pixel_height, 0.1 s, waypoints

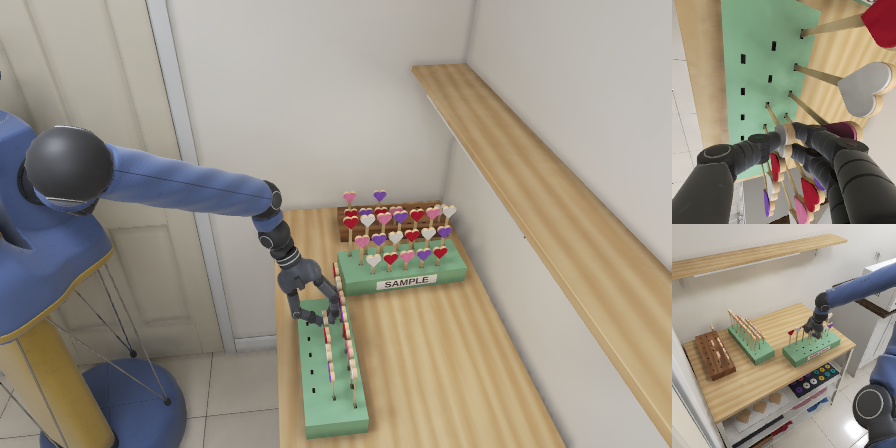R -32 944 832, 43 88 -20, 90 -39 22, 8, tips 0 -15 176, 15 15 178, -15 16 178. Base. Camera 1119, 0 61 79, 100 0 0

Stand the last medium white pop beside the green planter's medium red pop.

R322317171500499496492t500506498i500493497m500492497 B500500500
